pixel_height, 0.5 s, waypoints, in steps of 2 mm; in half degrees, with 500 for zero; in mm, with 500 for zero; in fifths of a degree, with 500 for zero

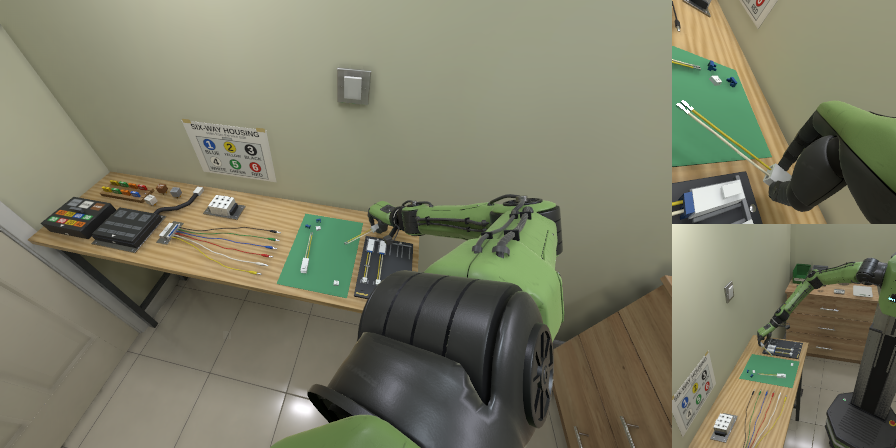R 131 696 613, -2 97 24, -54 -21 81, 5, tips 15 33 124, 15 62 125, 7 45 63, -10 43 56. Head -55 48. Camera 1550, 0 74 67, 100 0 0

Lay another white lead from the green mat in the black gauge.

R385236426493452488495t501510497i501490497m500500500r500500500
